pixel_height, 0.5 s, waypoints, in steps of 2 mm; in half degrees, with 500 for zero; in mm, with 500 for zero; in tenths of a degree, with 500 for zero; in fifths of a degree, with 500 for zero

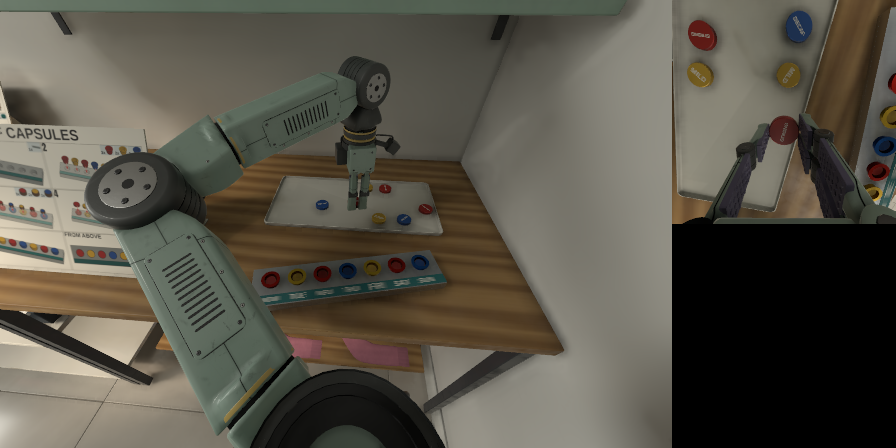R 46 361 460, 0 100 1, 14 1 -99, 35. Base. Head 6 45. Camera 1247, 0 70 71, 100 0 0

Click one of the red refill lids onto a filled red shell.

R319222443499500500466 B500500500
